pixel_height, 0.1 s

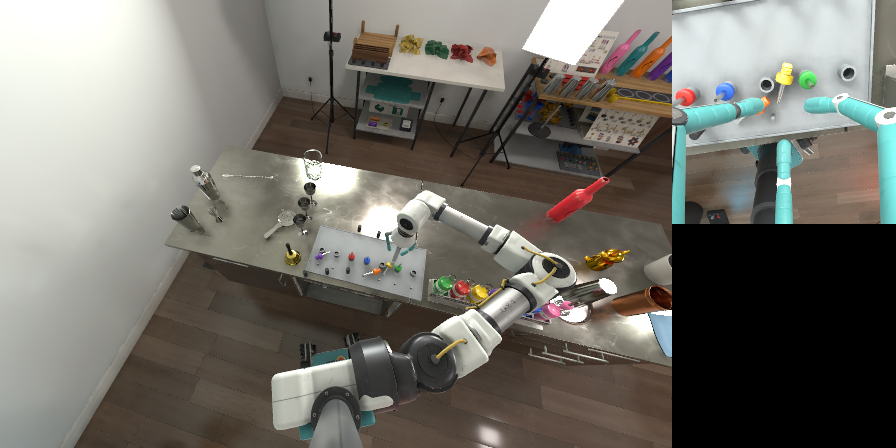R 232 970 412, 0 100 -1, 60 -1 -80, 46, tips 0 -29 200, 25 15 199, -26 15 199. Base. Camera 1148, 0 87 50, 100 1 0

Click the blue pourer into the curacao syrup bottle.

R378251160500489501501t500500500i500500500m501499500
